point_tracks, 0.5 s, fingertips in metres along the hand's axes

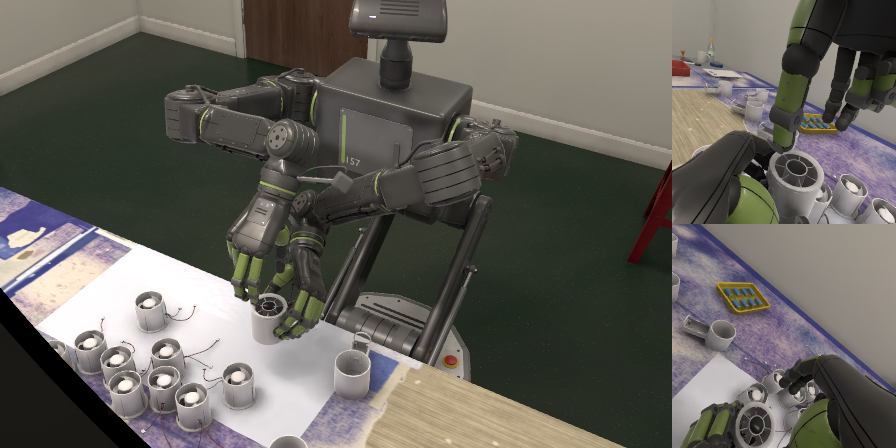R -113 90 1119, -4 81 58, -49 49 -72, 70, tips 15 5 124, 24 89 125, 6 89 125, -10 40 66, -21 39 60. L -109 162 1176, -61 79 -9, -58 -36 73, 52, tips 17 -12 125, 21 -80 126, 3 -78 126, -12 -72 121, -28 -70 109. Camera 941, 2 -80 -60
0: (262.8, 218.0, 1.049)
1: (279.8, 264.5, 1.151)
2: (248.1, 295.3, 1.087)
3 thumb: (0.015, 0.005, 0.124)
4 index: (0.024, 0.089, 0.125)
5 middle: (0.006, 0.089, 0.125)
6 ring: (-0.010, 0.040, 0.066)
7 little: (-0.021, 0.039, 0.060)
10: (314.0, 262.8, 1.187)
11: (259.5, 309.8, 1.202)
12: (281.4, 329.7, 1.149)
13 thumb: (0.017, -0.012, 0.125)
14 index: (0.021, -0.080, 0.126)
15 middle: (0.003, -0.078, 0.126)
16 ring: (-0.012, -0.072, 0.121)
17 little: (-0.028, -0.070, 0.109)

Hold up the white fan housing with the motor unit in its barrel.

0: (263.2, 224.9, 1.058)
1: (280.0, 270.7, 1.160)
2: (248.7, 301.5, 1.095)
3 thumb: (0.015, 0.004, 0.124)
4 index: (0.024, 0.090, 0.125)
7 little: (-0.021, 0.039, 0.059)
10: (313.8, 262.7, 1.187)
11: (261.4, 311.7, 1.196)
12: (278.9, 327.5, 1.155)
13 thumb: (0.021, -0.067, 0.103)
14 index: (0.021, -0.046, 0.116)
15 middle: (0.005, -0.056, 0.120)
16 ring: (-0.012, -0.066, 0.120)
17 little: (-0.028, -0.068, 0.109)
